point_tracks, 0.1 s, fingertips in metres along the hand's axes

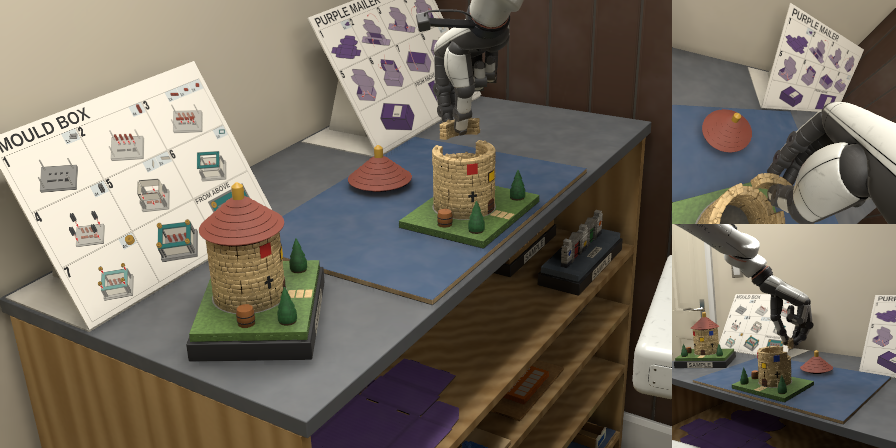R 203 -174 1617, 6 90 44, -20 -42 89, 5, tips 21 52 176, 34 77 178, 8 79 178, -14 60 80, -31 59 72. Base. Camera 708, -6 -90 -43
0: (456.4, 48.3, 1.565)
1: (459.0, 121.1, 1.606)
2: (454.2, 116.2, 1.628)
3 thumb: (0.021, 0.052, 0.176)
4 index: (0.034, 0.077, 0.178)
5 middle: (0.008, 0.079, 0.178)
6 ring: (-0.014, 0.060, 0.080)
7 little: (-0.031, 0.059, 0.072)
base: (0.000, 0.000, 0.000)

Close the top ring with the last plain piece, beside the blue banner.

0: (453.3, 50.2, 1.564)
1: (455.5, 122.6, 1.606)
2: (452.1, 118.8, 1.624)
3 thumb: (0.022, 0.064, 0.173)
4 index: (0.033, 0.072, 0.176)
5 middle: (0.008, 0.073, 0.175)
6 ring: (-0.014, 0.061, 0.079)
7 little: (-0.030, 0.059, 0.073)
